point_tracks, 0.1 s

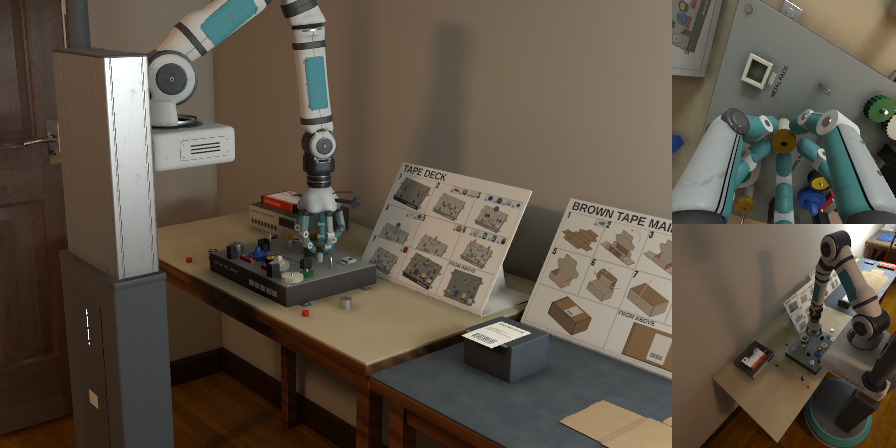R -41 52 2063, 0 97 26, -98 5 -18, 30, tips 0 -23 146, 22 -7 146, 14 18 146, -14 19 146, -22 -7 146. Base. Camera 1484, 0 -96 -26
0: (318.1, 196.4, 2.032)
1: (328.3, 243.6, 2.068)
2: (308.2, 244.6, 2.059)
3: (0.000, -0.023, 0.146)
4: (0.022, -0.007, 0.146)
5: (0.014, 0.018, 0.146)
6: (-0.014, 0.019, 0.146)
7: (-0.022, -0.007, 0.146)
base: (0.000, 0.000, 0.000)

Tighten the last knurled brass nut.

0: (318.2, 196.2, 2.032)
1: (326.9, 244.0, 2.063)
2: (309.6, 243.9, 2.063)
3: (0.000, -0.018, 0.146)
4: (0.018, -0.006, 0.146)
5: (0.012, 0.016, 0.146)
6: (-0.012, 0.016, 0.146)
7: (-0.019, -0.006, 0.146)
